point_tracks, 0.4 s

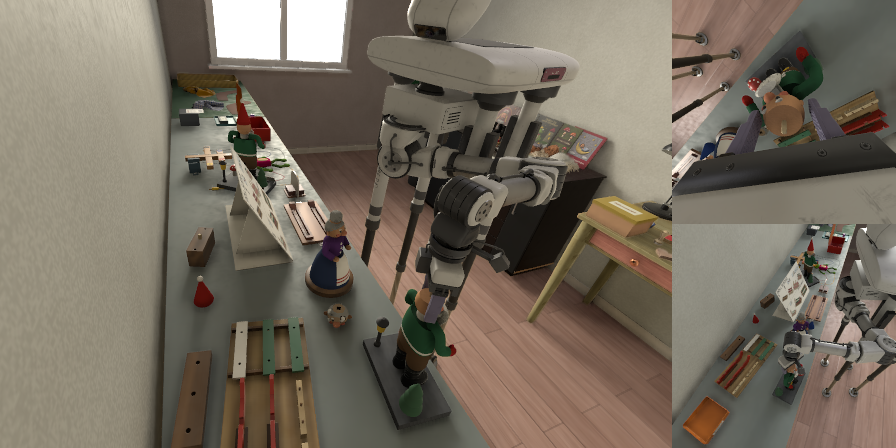R 180 150 643, -10 83 55, -16 53 -83, 66. Base. Camera 716, 9 -83 -55
0: (445.6, 251.8, 0.578)
1: (426.8, 285.3, 0.679)
2: (430.0, 317.4, 0.608)
base: (0.000, 0.000, 0.000)

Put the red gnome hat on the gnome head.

0: (446.6, 247.9, 0.574)
1: (427.5, 281.3, 0.677)
2: (431.2, 315.7, 0.601)
